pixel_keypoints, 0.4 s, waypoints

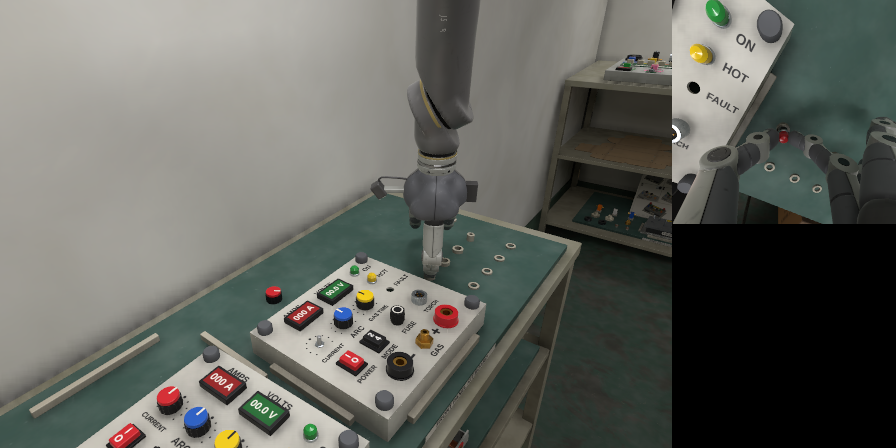R 166 62 808, 6 85 52, 18 -52 84, 10, tips 0 -18 176, 30 115 165, 0 15 177, -30 115 165. Base. Camera 501, -5 -88 -48

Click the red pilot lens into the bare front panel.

R585436438581538449582528439t500508497i500495504m500489495r500495504 B500500500
